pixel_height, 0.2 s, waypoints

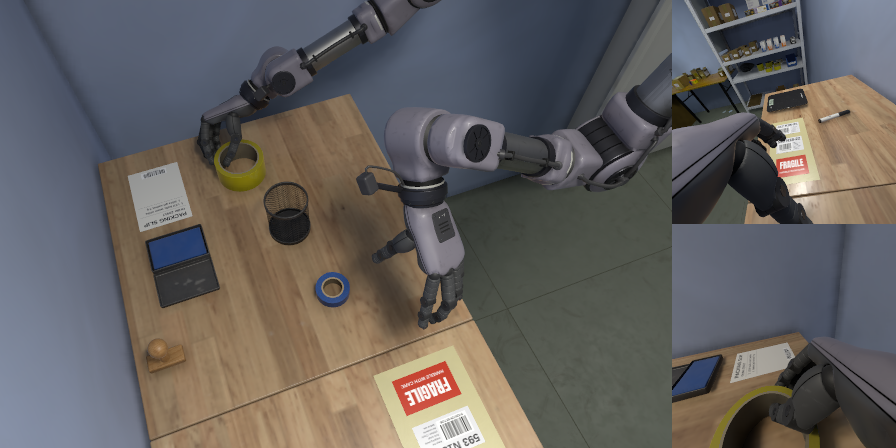R -251 890 722, -14 74 -66, -98 -4 17, 13, tips 15 28 124, 21 55 125, 5 57 125, -12 56 122, -30 58 110. L 92 725 350, -31 94 -16, -58 -6 81, 96, tips 15 12 123, 26 -105 124, 5 -106 125, -16 -106 122, -40 -102 103. Camera 925, -1 85 53, 100 1 0

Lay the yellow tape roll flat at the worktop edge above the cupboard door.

R217157036500500500487t501518495i499489496m500494498r500492500l502491500 L402286201
